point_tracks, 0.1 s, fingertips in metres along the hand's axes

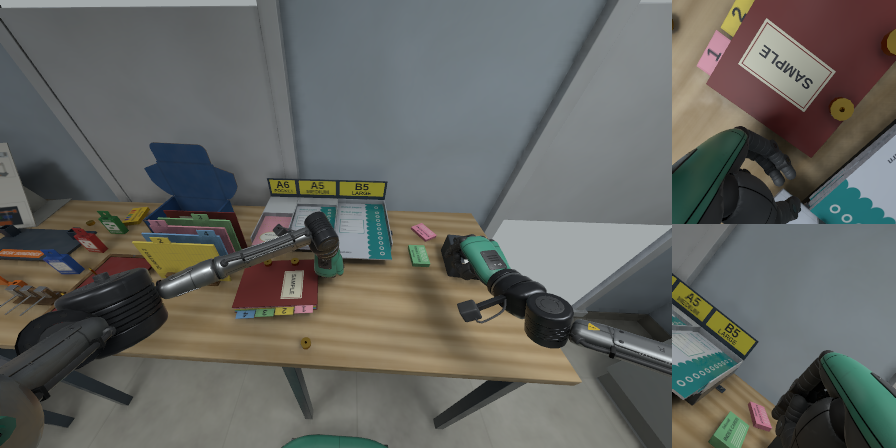R 274 76 539, -7 18 98, -9 -98 17, 0, tips 21 44 80, 17 48 125, 6 44 75, -10 40 66, -22 39 60. L -19 92 665, 19 -12 97, 11 -98 -14, 17, tips 15 -33 124, 24 -64 125, 6 -65 125, -10 -41 62, -22 -39 55. Base. Head 3 38. Camera 1405, 0 -76 -65
0: (484.9, 252.0, 0.422)
1: (449.4, 258.8, 0.538)
2: (447.9, 250.5, 0.541)
3 thumb: (0.021, 0.044, 0.080)
4 index: (0.017, 0.048, 0.125)
5 middle: (0.006, 0.044, 0.075)
6 ring: (-0.010, 0.040, 0.066)
7 little: (-0.022, 0.039, 0.060)
10: (317.8, 266.5, 0.548)
11: (329.3, 248.1, 0.662)
12: (328.0, 260.1, 0.667)
13 thumb: (0.015, -0.033, 0.124)
14 index: (0.024, -0.064, 0.125)
15 middle: (0.006, -0.065, 0.125)
16 ring: (-0.010, -0.041, 0.062)
17 little: (-0.022, -0.039, 0.055)
base: (0.000, 0.000, 0.000)
head: (0.052, 0.663)

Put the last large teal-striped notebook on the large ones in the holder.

0: (484.9, 252.0, 0.422)
1: (449.5, 258.8, 0.538)
2: (448.0, 250.5, 0.541)
3 thumb: (0.021, 0.044, 0.081)
5 middle: (0.006, 0.044, 0.074)
10: (316.2, 266.8, 0.541)
11: (324.9, 250.0, 0.658)
12: (324.0, 262.0, 0.661)
14 index: (0.024, -0.062, 0.125)
15 middle: (0.006, -0.064, 0.125)
16 ring: (-0.010, -0.040, 0.066)
17 little: (-0.021, -0.039, 0.057)
head: (0.055, 0.662)
